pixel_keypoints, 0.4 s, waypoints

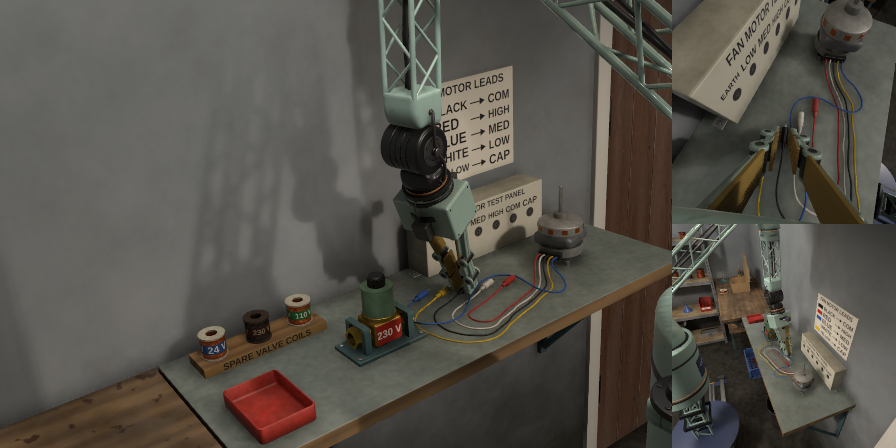R 249 111 1466, 35 71 61, 75 17 -63, 19. Base. Camera 697, -10 -92 -37

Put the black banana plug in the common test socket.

R609519501620582497629585505 B500501500
